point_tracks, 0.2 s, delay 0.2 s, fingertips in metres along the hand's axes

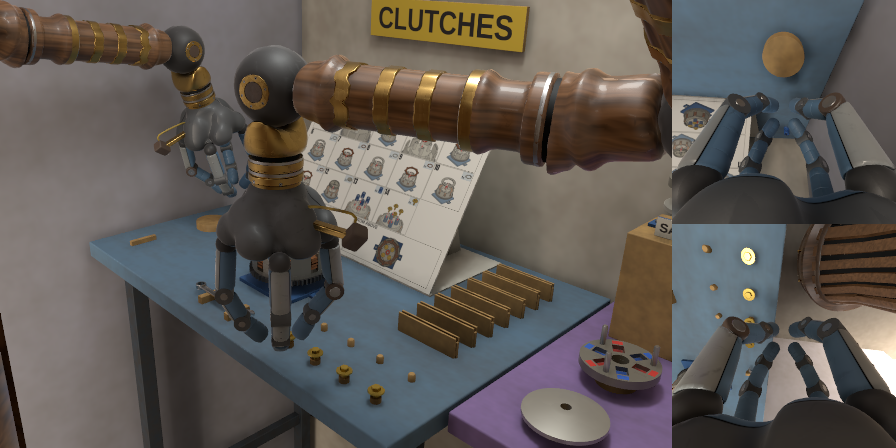R -66 121 783, -1 93 37, -99 3 -11, 27, tips 0 -23 179, 23 0 178, 0 23 179, -23 0 179. L -209 -83 1321, 22 79 57, -97 21 8, 27, tips 0 23 179, 24 0 179, 0 -24 179, -23 0 179. Base. Camera 1307, 1 -93 -36
0: (276.6, 231.5, 0.739)
1: (298.7, 324.4, 0.786)
2: (258.9, 326.3, 0.781)
3 thumb: (0.000, -0.023, 0.179)
4 index: (0.023, 0.000, 0.178)
5 middle: (0.000, 0.023, 0.179)
6 ring: (-0.023, 0.000, 0.179)
10: (210.5, 129.2, 1.252)
11: (218.9, 184.1, 1.323)
12: (241.7, 179.0, 1.319)
13 thumb: (0.000, 0.023, 0.179)
14 index: (0.024, 0.000, 0.179)
15 middle: (0.000, -0.024, 0.179)
16 ring: (-0.023, 0.000, 0.179)
base: (0.000, 0.000, 0.000)

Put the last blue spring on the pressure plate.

0: (276.5, 231.5, 0.739)
1: (298.6, 324.4, 0.785)
2: (258.8, 326.3, 0.780)
5 middle: (0.000, 0.023, 0.178)
10: (179.5, 129.7, 1.242)
11: (188.5, 185.0, 1.313)
12: (211.9, 179.4, 1.311)
15 middle: (0.000, -0.023, 0.179)
base: (0.007, 0.001, -0.054)
